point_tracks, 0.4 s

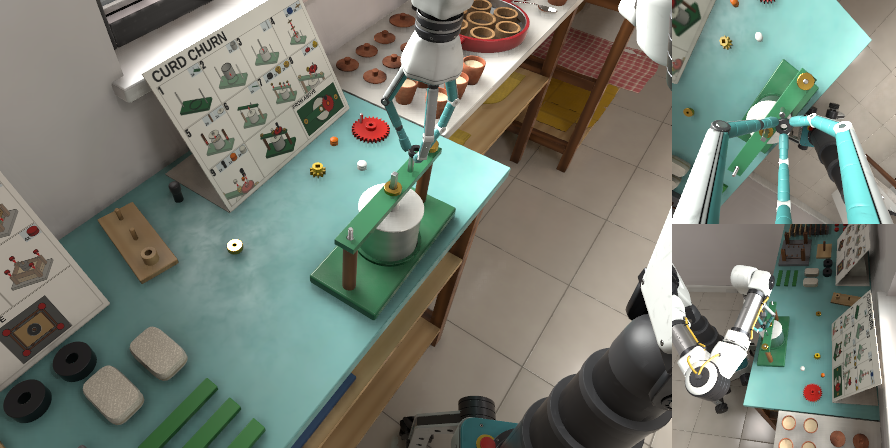R 131 -122 814, 0 64 76, 87 37 -31, 20, tips 0 -16 199, 14 8 199, -15 8 199. Base. Camera 1556, 0 -65 -76
0: (426.7, 84.5, 0.722)
1: (404.7, 143.8, 0.820)
2: (427.5, 151.9, 0.808)
3: (0.000, -0.016, 0.199)
4: (0.014, 0.008, 0.199)
5: (-0.015, 0.008, 0.199)
base: (0.000, 0.000, 0.000)

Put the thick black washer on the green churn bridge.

0: (424.4, 82.3, 0.729)
1: (407.1, 142.8, 0.825)
2: (421.2, 147.8, 0.817)
3: (0.000, -0.006, 0.196)
4: (0.003, 0.000, 0.195)
5: (-0.003, -0.001, 0.195)
